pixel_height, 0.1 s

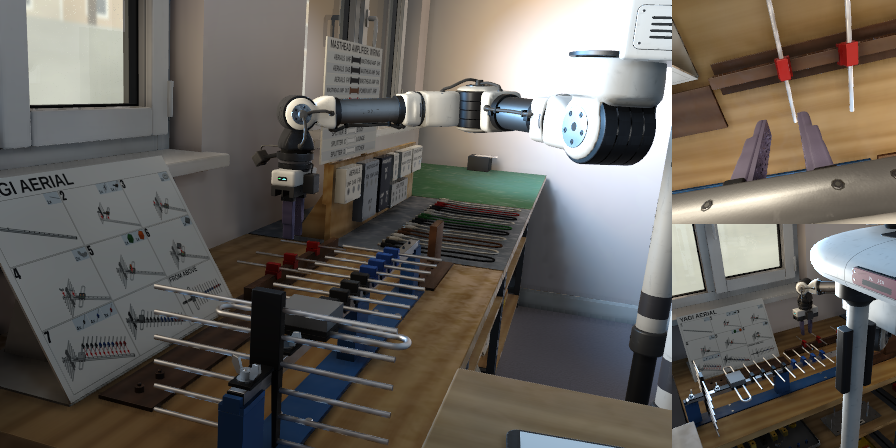R -66 286 1246, 1 100 -1, 34 0 94, 29. Base. Camera 410, 1 21 98, 100 -6 0

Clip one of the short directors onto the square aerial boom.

R277239099501500501500 B500500500
